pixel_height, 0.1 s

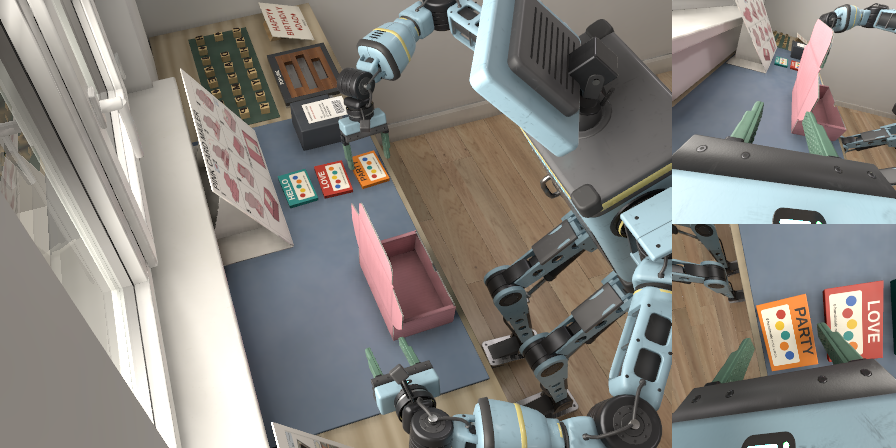R 32 1275 1214, 14 94 -31, -94 2 -35, 89. L 47 1147 598, -30 29 91, 95 -1 31, 56. Base. Camera 1326, -3 79 62, 100 4 0

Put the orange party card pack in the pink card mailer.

R368164028500500501500 L386349179 B500500500
